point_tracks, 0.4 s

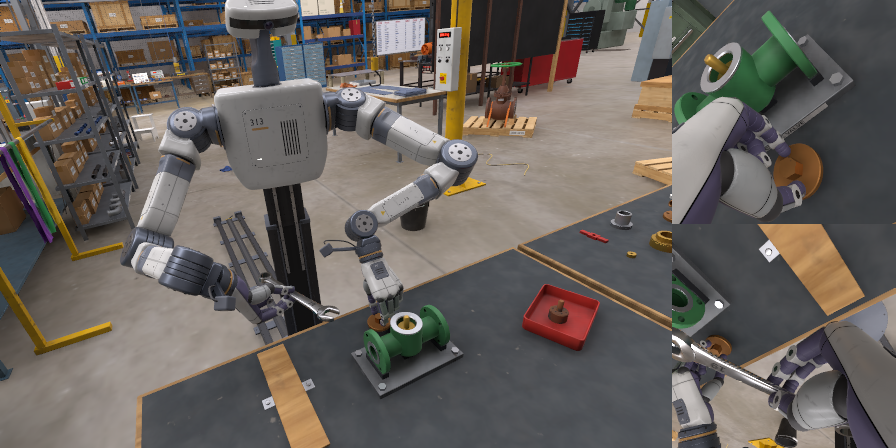R -99 147 754, 79 -18 59, -6 93 36, 0, tips 14 39 124, 24 53 125, 5 54 124, -10 43 56, -22 42 51. L 104 222 867, 9 88 46, -39 -39 83, 15, tips 15 -25 124, 16 -68 125, 6 -43 75, -10 -40 66, -21 -39 60. Base. Camera 1492, -9 -89 -45
0: (233.6, 311.4, 0.683)
1: (288.1, 288.8, 0.750)
2: (288.0, 297.0, 0.757)
3: (0.014, 0.039, 0.124)
4: (0.024, 0.053, 0.125)
5: (0.005, 0.054, 0.124)
6: (-0.010, 0.043, 0.056)
7: (-0.022, 0.042, 0.051)
10: (376.3, 274.3, 0.812)
11: (374.6, 310.5, 0.881)
12: (381.7, 319.4, 0.852)
13: (0.015, -0.025, 0.124)
14: (0.016, -0.068, 0.125)
15: (0.006, -0.043, 0.075)
16: (-0.010, -0.040, 0.066)
17: (-0.021, -0.039, 0.060)
base: (0.000, 0.000, 0.000)

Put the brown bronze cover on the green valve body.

0: (233.6, 311.1, 0.683)
1: (288.1, 288.5, 0.750)
2: (288.0, 296.7, 0.757)
3: (0.022, 0.083, 0.096)
4: (0.017, 0.027, 0.110)
5: (0.005, 0.036, 0.113)
7: (-0.021, 0.042, 0.052)
10: (376.0, 274.3, 0.812)
11: (374.8, 311.2, 0.879)
12: (380.9, 318.7, 0.854)
13: (0.015, -0.029, 0.124)
14: (0.016, -0.065, 0.125)
16: (-0.010, -0.040, 0.067)
